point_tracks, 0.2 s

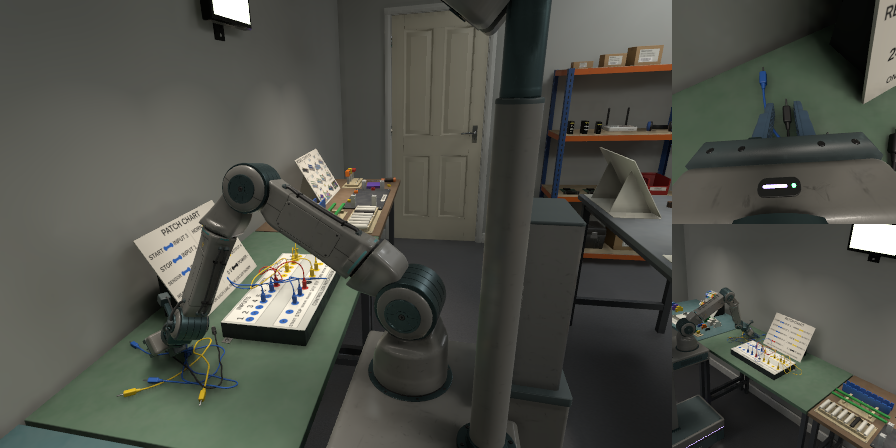R -465 318 1061, -60 42 68, 63 -28 73, 27. Base. Camera 639, -5 -95 -32
0: (173.0, 333.3, 0.980)
1: (149.4, 348.4, 1.044)
2: (166.3, 339.5, 1.078)
base: (0.000, 0.000, 0.000)

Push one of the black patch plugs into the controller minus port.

0: (174.9, 334.1, 0.976)
1: (151.1, 349.2, 1.041)
2: (168.0, 340.3, 1.075)
